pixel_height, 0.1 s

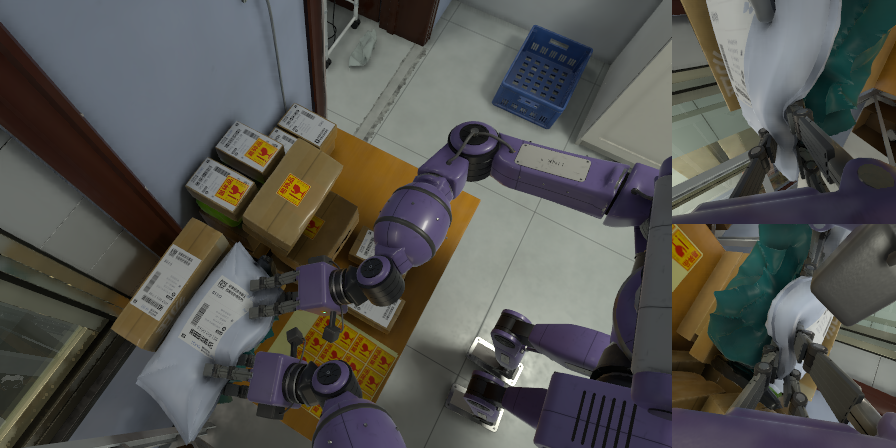R -144 891 189, -88 47 -3, -47 -88 -1, 11. L -217 894 56, -88 46 13, 46 89 -8, 17. Camera 1172, 0 93 36, 100 0 0

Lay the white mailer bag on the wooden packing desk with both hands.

R262299276501500499495 L217371278501499499492
